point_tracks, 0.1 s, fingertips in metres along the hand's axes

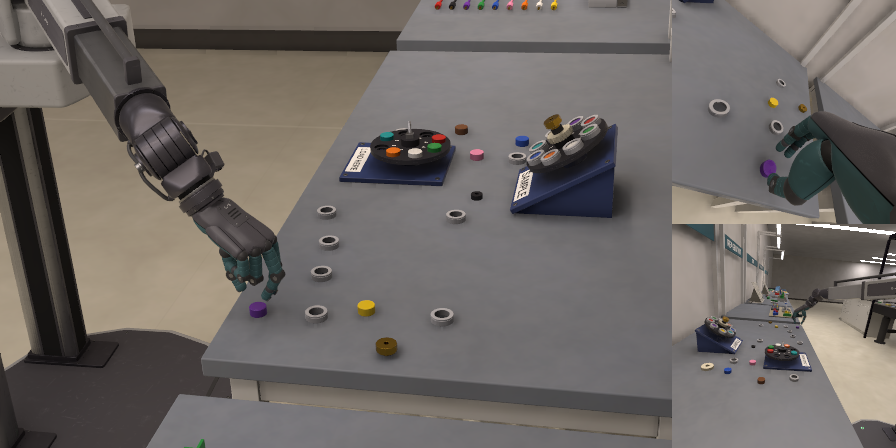R -115 87 1584, 6 89 45, 88 16 -44, 32, tips 15 24 122, 24 71 123, 6 71 123, -8 32 78, -18 32 70. Base. Camera 831, -7 -89 -45
0: (245.6, 208.6, 1.530)
1: (238.5, 281.1, 1.596)
2: (269.5, 288.0, 1.573)
3 thumb: (0.015, 0.024, 0.122)
4 index: (0.024, 0.071, 0.123)
5 middle: (0.006, 0.071, 0.123)
6 ring: (-0.008, 0.032, 0.078)
7 little: (-0.018, 0.032, 0.070)
base: (0.000, 0.000, 0.000)

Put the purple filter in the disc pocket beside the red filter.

0: (245.9, 208.0, 1.530)
1: (238.8, 280.7, 1.596)
2: (269.7, 287.5, 1.573)
5 middle: (0.006, 0.072, 0.123)
7 little: (-0.018, 0.032, 0.071)
